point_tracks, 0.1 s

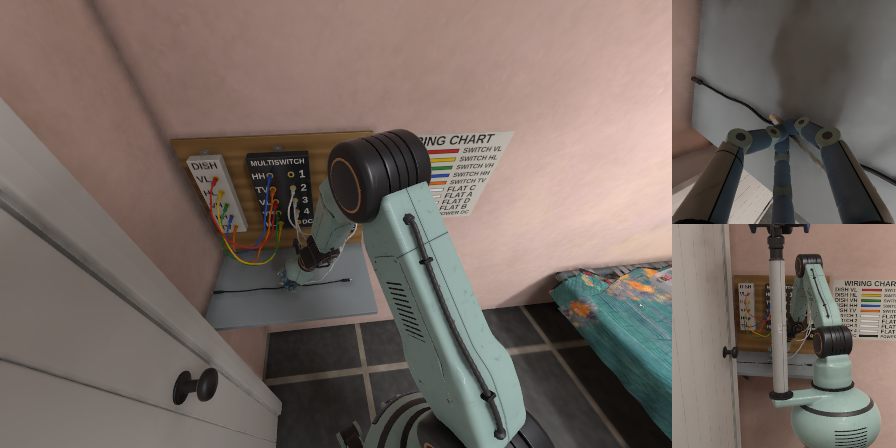R -167 197 769, -53 54 66, 83 48 28, 0, tips 0 -3 143, 9 2 146, -9 2 146. Base. Head -25 43. Camera 1544, 0 -73 -69
0: (301.2, 266.1, 0.690)
1: (283.5, 279.3, 0.766)
2: (288.8, 281.7, 0.772)
3: (0.000, -0.003, 0.143)
4: (0.009, 0.002, 0.146)
5: (-0.009, 0.002, 0.146)
base: (0.000, 0.000, 0.000)
head: (-0.434, 0.759)

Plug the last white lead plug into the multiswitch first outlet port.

0: (301.3, 268.5, 0.679)
1: (278.0, 279.3, 0.750)
2: (293.8, 286.4, 0.767)
3: (0.000, 0.020, 0.125)
4: (-0.027, -0.016, 0.111)
5: (0.027, -0.016, 0.112)
